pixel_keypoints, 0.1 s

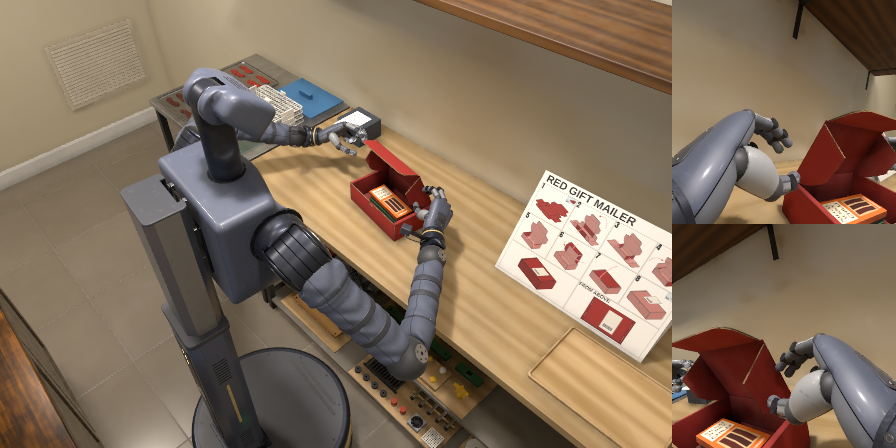R 244 -72 1535, -28 -38 88, 62 -77 -13, 32, tips 15 23 124, 24 71 125, 6 71 125, -10 40 66, -22 39 60. L 71 -248 1725, 74 63 -23, -62 77 14, 32, tips 15 -23 124, 24 -71 125, 6 -71 125, -10 -40 66, -21 -39 59. Base. Camera 1975, -5 -71 -70

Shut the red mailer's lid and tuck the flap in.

R605490492582477494594455493t500500500i500500500m500500500r500500500l500500500 L499351497520396496532374495t500500500i500500500m500500500r500500500l500500500 B500500513
